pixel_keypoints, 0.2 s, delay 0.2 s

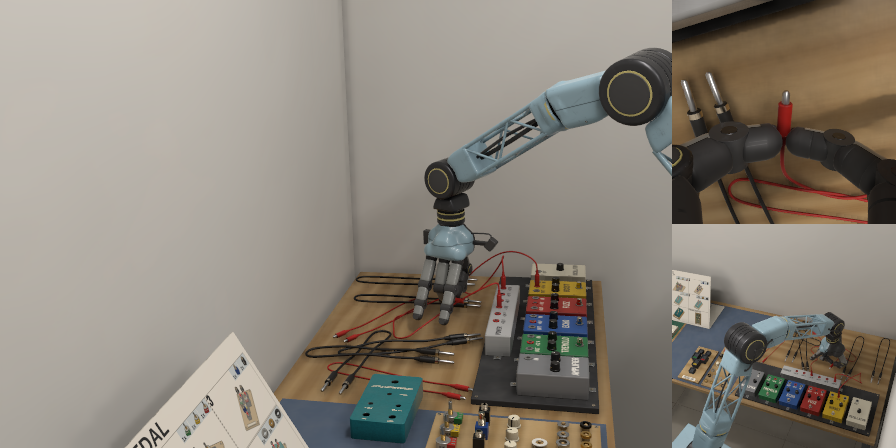R 258 164 1885, 6 95 30, -54 29 -79, 2, tips 0 -14 159, 30 108 170, 0 12 161, -30 109 170. Base. Camera 722, -5 -96 -27

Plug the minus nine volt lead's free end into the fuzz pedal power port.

R617484475617561475614565478t500505497i500500500m500492496r500500500 B500500500
